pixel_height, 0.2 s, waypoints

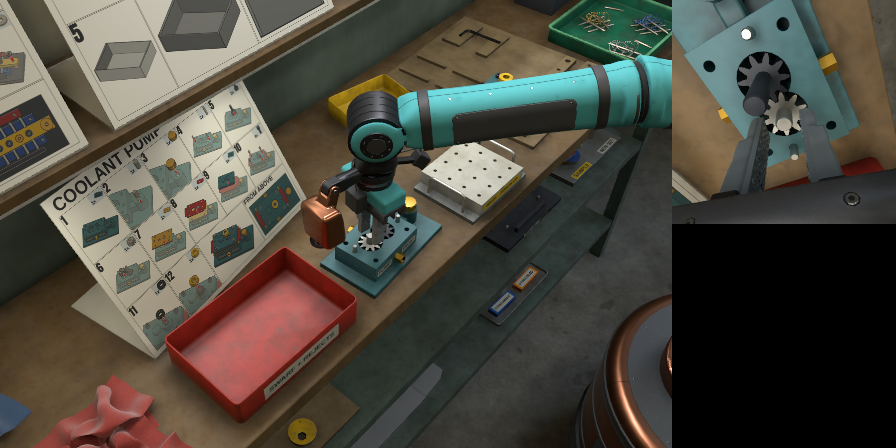R 52 887 839, 0 100 0, 60 0 -80, 26. Camera 961, -1 72 69, 100 1 0

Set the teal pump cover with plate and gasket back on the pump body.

R371214111500500500500
